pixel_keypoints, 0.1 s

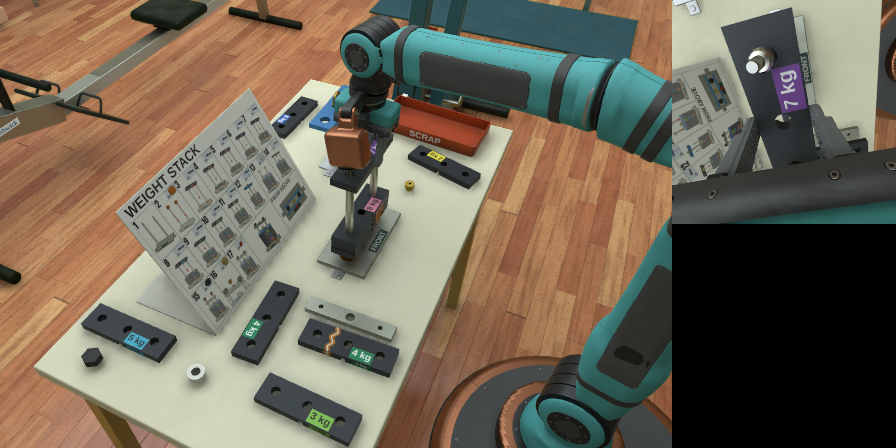R 52 -133 1092, -3 70 72, 90 33 -28, 54. Base. Camera 914, 0 -71 -71

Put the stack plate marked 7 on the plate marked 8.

R533346528511412525542429528 B500500500
